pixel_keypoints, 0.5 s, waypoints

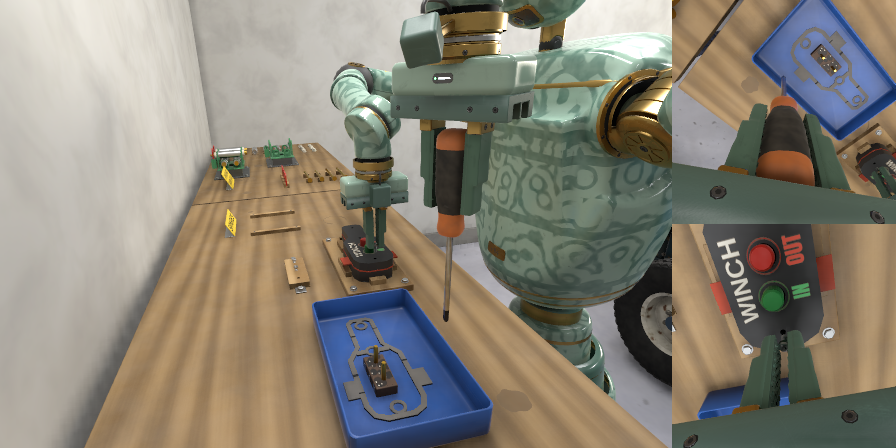R 72 30 713, 6 93 35, 97 -13 19, 8. L 110 -26 368, 5 93 36, -69 -23 69, 29. Base. Camera 375, -5 -93 -35

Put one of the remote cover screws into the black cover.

R535431501531527501543524500 L621253500605455473624460528 B500500500
